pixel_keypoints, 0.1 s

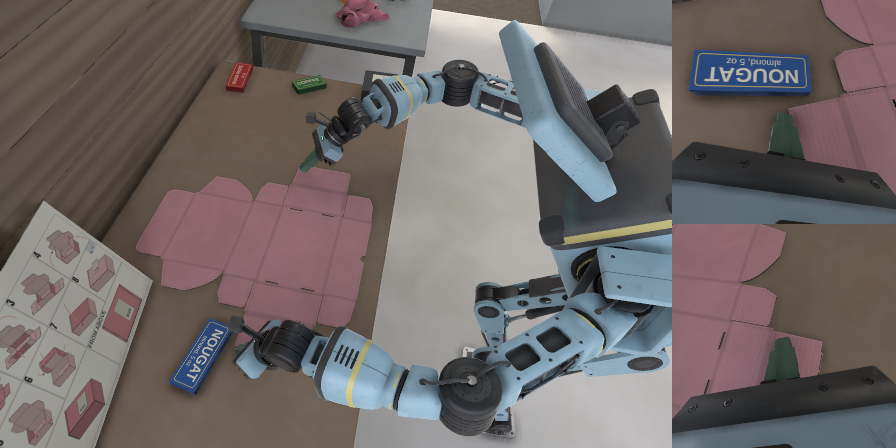R -87 -158 1348, -65 58 49, -20 -76 62, 0. L -199 267 1022, -57 24 79, 55 -60 58, 0. Base. Camera 1762, 6 -64 -77

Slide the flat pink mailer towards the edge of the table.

R486368508460416506459406510 L433674512412670514404684511
